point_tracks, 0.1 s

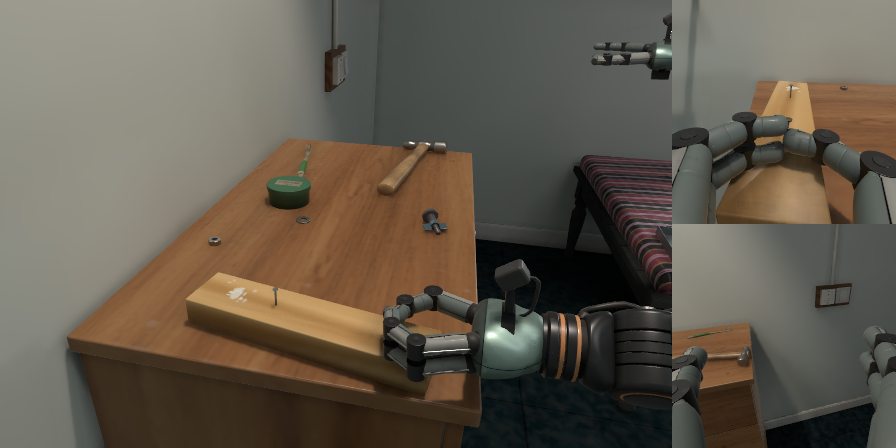R 561 -357 1055, -90 -14 42, 44 -40 80, 126, tips 0 -75 146, 12 74 147, -12 74 147. L 49 97 501, -95 -9 31, 31 -42 85, 0, tips 0 8 129, 12 -5 130, -12 -7 130. Camera 1311, 1 -90 -44
0: (665.3, 54.9, 1.005)
1: (598.5, 59.4, 0.996)
2: (599.3, 50.8, 1.114)
3: (0.000, -0.075, 0.146)
4: (0.012, 0.074, 0.147)
5: (-0.012, 0.074, 0.147)
10: (509.1, 337.6, 0.464)
11: (385.8, 313.3, 0.509)
12: (381.3, 324.9, 0.492)
13: (0.000, 0.008, 0.129)
14: (0.012, -0.005, 0.130)
15: (-0.012, -0.007, 0.130)

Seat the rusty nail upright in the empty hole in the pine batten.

0: (665.3, 54.8, 1.005)
1: (598.4, 59.4, 0.996)
2: (599.3, 50.8, 1.114)
10: (508.9, 340.1, 0.461)
11: (384.8, 315.3, 0.506)
12: (380.2, 327.0, 0.489)
13: (0.000, 0.010, 0.129)
14: (0.012, -0.007, 0.130)
15: (-0.012, -0.009, 0.130)
